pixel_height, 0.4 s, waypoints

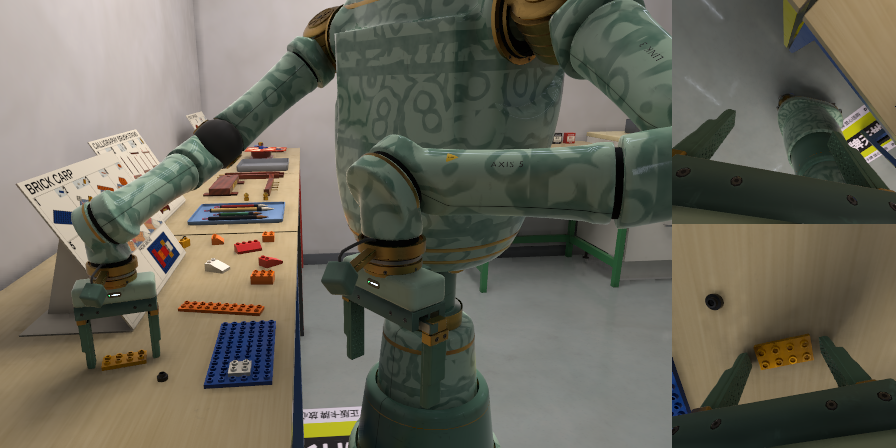R -331 395 706, 0 100 0, -95 0 -33, 81. L 55 303 502, 0 100 0, -59 0 80, 110. Base. Camera 410, 0 26 96, 100 2 0

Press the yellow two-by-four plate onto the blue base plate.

R123352015500500500460 L388367107 B500500500
